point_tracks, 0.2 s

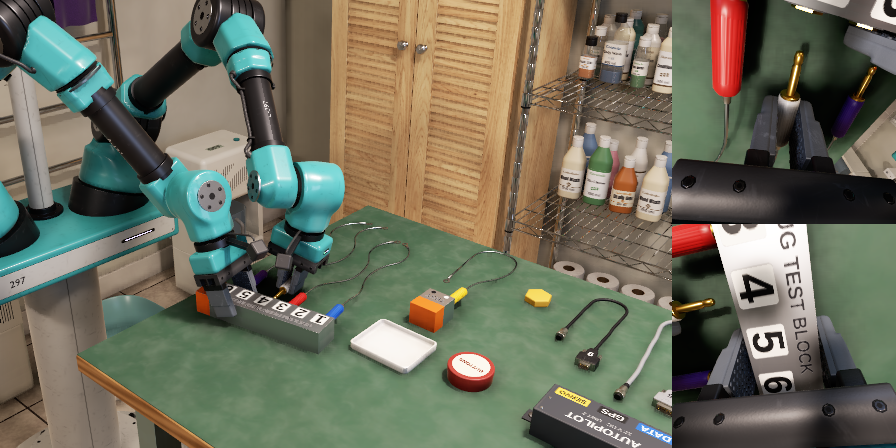R -167 129 1250, 28 92 26, -49 37 -79, 52. L -80 101 1311, -24 85 46, -87 -40 28, 15. Camera 694, 2 -90 -44
0: (212.2, 234.1, 1.218)
1: (247.7, 290.4, 1.278)
2: (222.1, 309.9, 1.221)
10: (305.1, 222.1, 1.256)
11: (281.3, 276.3, 1.316)
12: (298.0, 284.6, 1.306)

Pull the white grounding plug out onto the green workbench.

0: (212.5, 234.2, 1.218)
1: (246.2, 291.9, 1.273)
2: (224.0, 308.6, 1.225)
10: (302.0, 223.7, 1.263)
11: (284.9, 280.2, 1.322)
12: (294.8, 284.8, 1.315)
